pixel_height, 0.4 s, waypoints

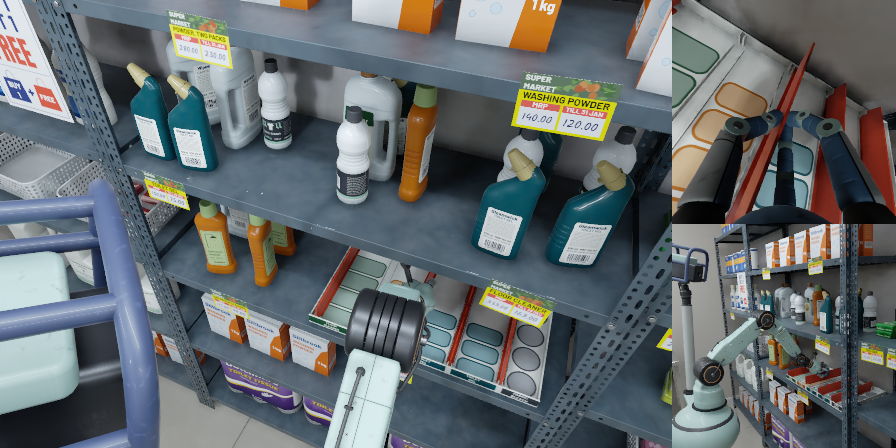R 225 991 797, 34 57 75, 91 0 -41, 1, tips 0 -10 147, 6 5 146, -6 6 147. Base. Camera 1071, 0 69 72, 100 0 0

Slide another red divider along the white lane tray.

R423289077504494506499t500513493i488492492m510492493 B500500500
